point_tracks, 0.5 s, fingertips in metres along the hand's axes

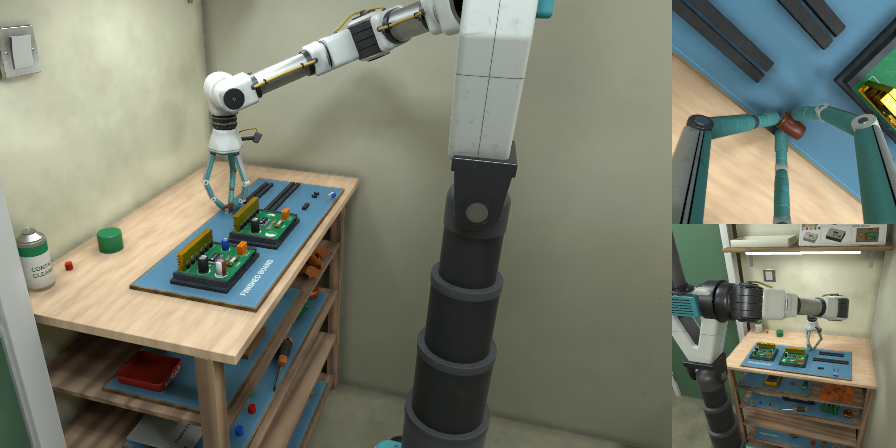R -272 -48 1374, -3 91 42, -5 42 -91, 16, tips 0 -12 198, 16 7 199, -13 4 198. Base. Camera 567, 3 -91 -42
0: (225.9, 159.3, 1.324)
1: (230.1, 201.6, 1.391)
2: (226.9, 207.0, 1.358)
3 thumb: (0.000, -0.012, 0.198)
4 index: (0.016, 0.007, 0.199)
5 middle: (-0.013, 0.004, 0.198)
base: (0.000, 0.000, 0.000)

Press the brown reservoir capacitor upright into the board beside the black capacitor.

0: (225.7, 158.9, 1.323)
1: (230.5, 200.5, 1.394)
2: (226.3, 207.5, 1.352)
3 thumb: (0.000, -0.020, 0.198)
4 index: (0.021, 0.011, 0.199)
5 middle: (-0.020, 0.008, 0.198)
